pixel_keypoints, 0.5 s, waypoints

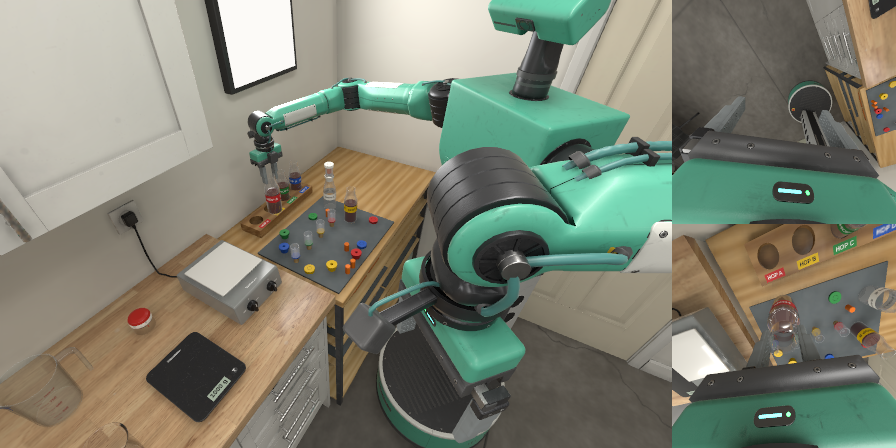R -246 -173 1228, 2 78 63, 64 -49 59, 38. L 103 155 350, 1 77 64, -30 -60 74, 110. Base. Camera 932, -1 -77 -64

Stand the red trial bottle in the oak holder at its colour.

R408394556411437563415433544 L621611499568642499633814499 B500500500
